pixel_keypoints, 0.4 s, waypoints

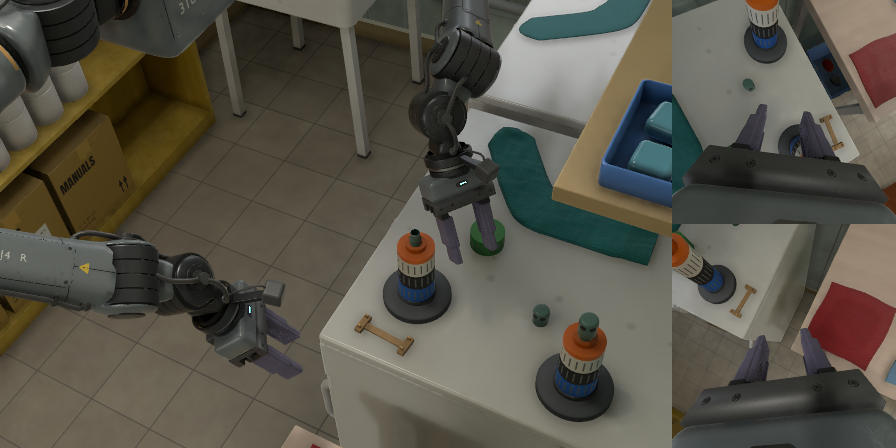R -65 175 1169, 60 49 63, 9 74 -66, 46. L 201 35 1266, 28 91 30, -92 35 -20, 47. Base. Camera 1991, -9 -66 -75

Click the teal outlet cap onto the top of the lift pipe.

R392634500 L676461503674583506712558507 B500500500
